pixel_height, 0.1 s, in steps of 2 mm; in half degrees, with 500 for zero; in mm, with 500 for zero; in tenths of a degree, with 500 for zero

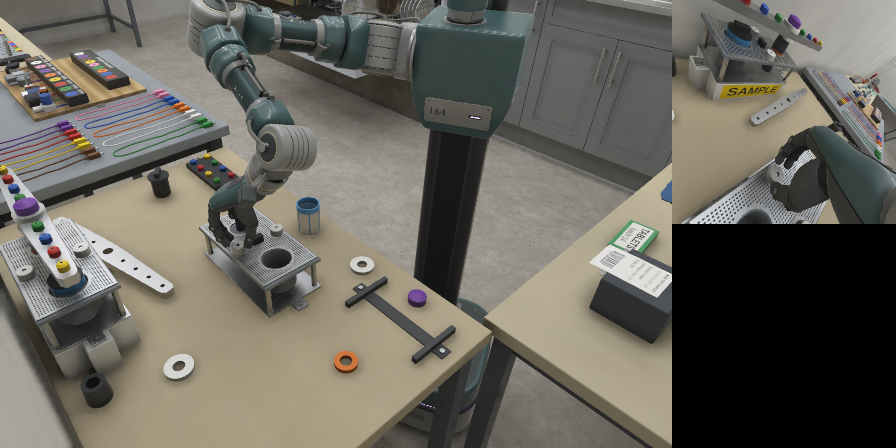R -181 556 691, 0 100 1, -95 0 32, 23, tips 15 27 125, 24 65 125, 6 67 125, -10 42 56, -22 42 51. Base. Camera 1458, -1 60 80, 100 1 0

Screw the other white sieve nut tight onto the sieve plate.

R236239451500443499507t500496500i500504500m500502500r500498504l500498503 B500500500
